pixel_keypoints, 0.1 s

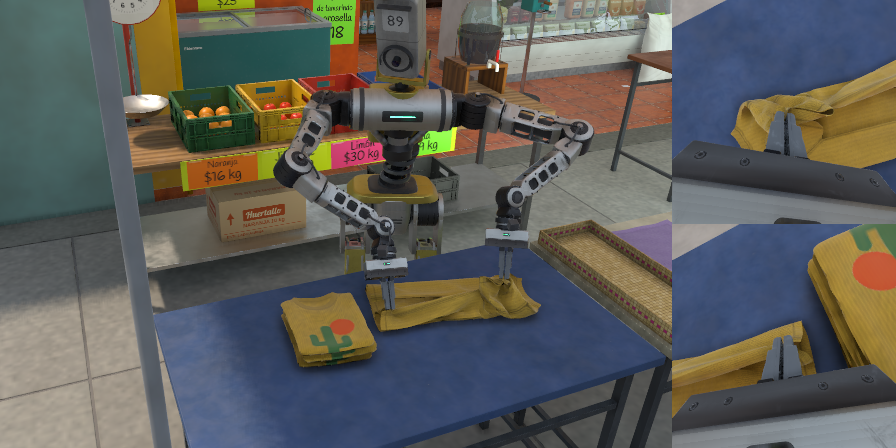R 143 214 1764, 10 97 -21, -99 7 -13, 2. L 455 136 1802, -8 100 -1, -94 -7 32, 3. Base. Camera 1091, 2 -88 -48

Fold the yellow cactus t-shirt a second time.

R546554505558618505546621504 L666510510661575510666576511 B500500500
